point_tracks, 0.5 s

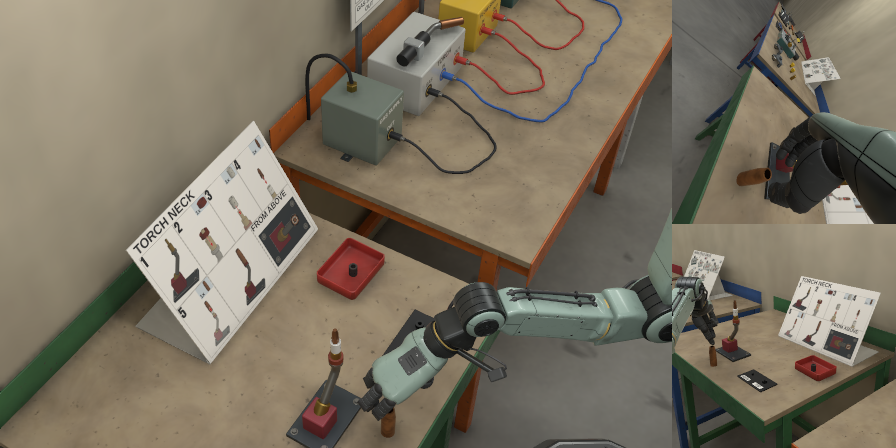R 98 309 1512, -18 47 87, -83 41 -39, 37, tips 19 28 149, 31 84 150, 8 84 150, -13 49 80. Camera 1434, -2 -68 -73
0: (407.1, 376.5, 1.408)
1: (402.9, 389.8, 1.523)
2: (377.2, 405.3, 1.501)
3: (0.019, 0.028, 0.149)
4: (0.031, 0.084, 0.150)
5: (0.008, 0.084, 0.150)
6: (-0.013, 0.049, 0.080)

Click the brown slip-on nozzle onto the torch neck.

0: (407.4, 380.6, 1.418)
1: (402.8, 393.5, 1.533)
2: (377.4, 409.6, 1.510)
3: (0.020, 0.028, 0.149)
